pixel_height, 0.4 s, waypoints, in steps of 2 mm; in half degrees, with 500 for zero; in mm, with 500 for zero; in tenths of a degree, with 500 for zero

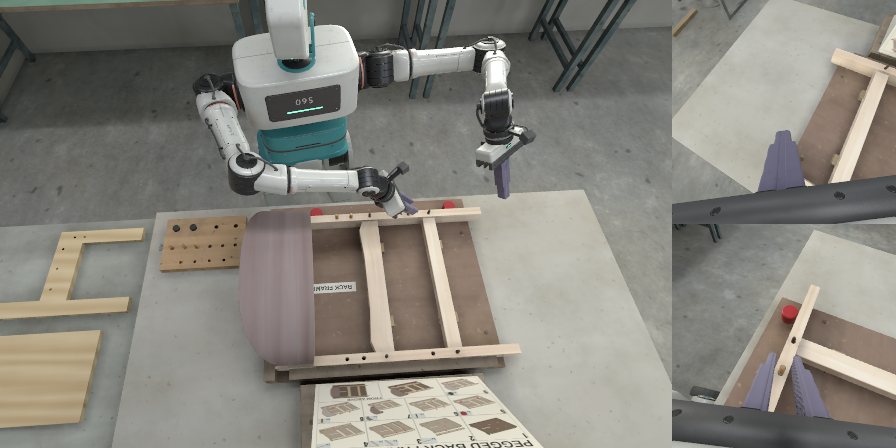R 229 993 602, 59 79 19, 32 0 -95, 24. L 451 852 557, 32 87 -39, -77 -1 -64, 0. Base. Camera 1911, 0 88 48, 100 0 0

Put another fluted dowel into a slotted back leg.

R411204463500500500500 L503192530500500500501 B500500500
